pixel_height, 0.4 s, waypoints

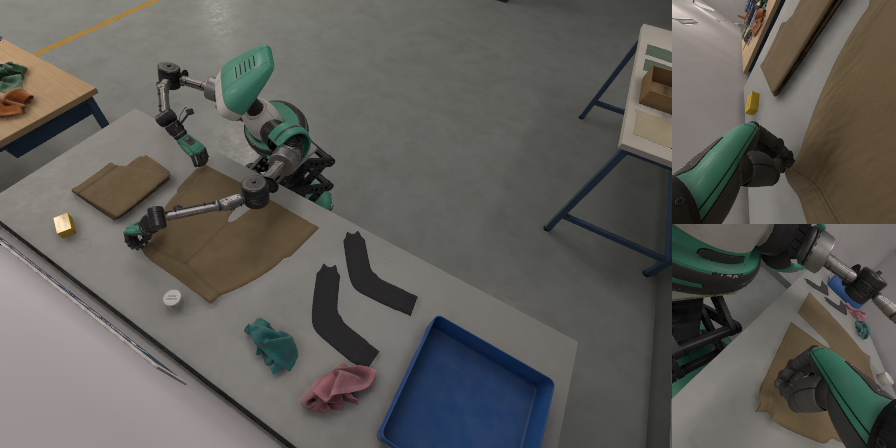R -533 1108 1082, 0 100 0, 86 0 -50, 0, tips 15 53 120, 23 55 125, 4 52 124, -13 50 122, -28 52 109. L -657 1125 661, -18 94 -29, 86 1 -52, 0, tips 16 -61 115, 25 -45 122, 4 -49 123, -12 -49 122, -28 -51 109. Base. Camera 1161, 4 82 57, 100 -5 0

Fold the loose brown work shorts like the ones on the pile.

R201157078500500500500t500497502i498493498m500498500r500501500l500501500 L143242053t503491495i495507495m500504498r500501500l500500500
